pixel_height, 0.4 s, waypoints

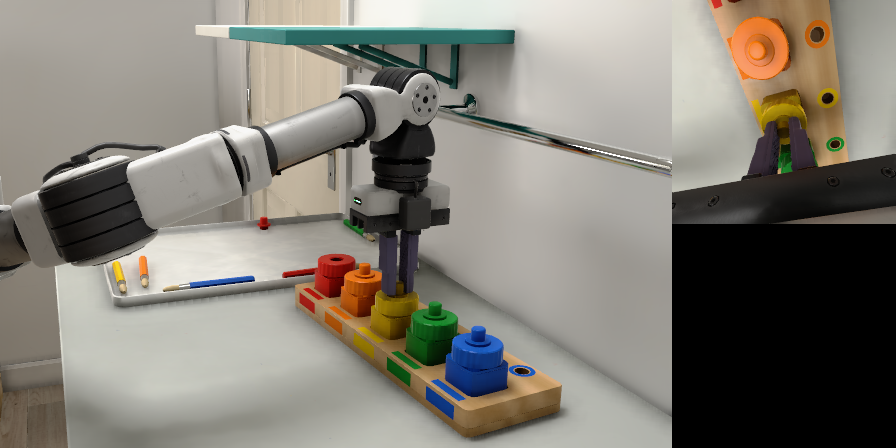R 77 308 878, -1 100 -1, 91 1 42, 13. Base. Camera 402, 0 26 97, 100 -1 0

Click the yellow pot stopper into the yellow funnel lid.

R397281094500501498517 B500500501
